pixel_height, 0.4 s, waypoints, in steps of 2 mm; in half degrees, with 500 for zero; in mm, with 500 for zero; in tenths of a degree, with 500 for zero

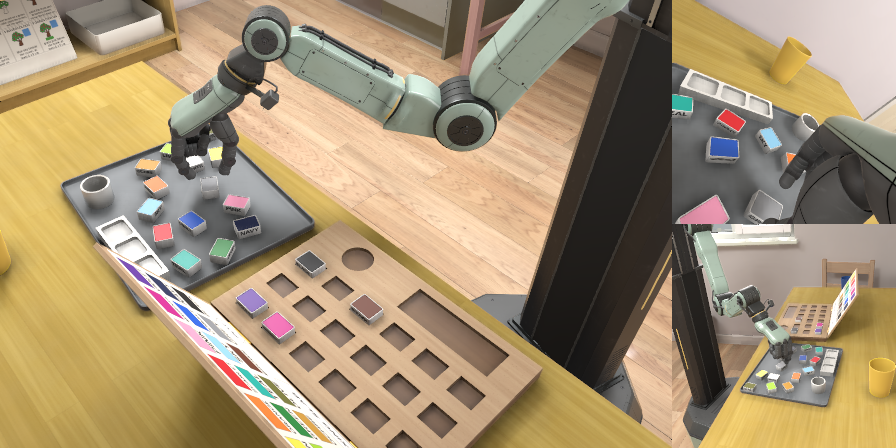R -221 687 871, 0 100 0, -98 0 -20, 22, tips 20 28 148, 20 85 150, 8 52 89, -13 49 80. Base. Camera 1607, 0 68 73, 100 0 0

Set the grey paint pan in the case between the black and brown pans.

R208179447500501500499t499500501i499499500m500500501r500500500
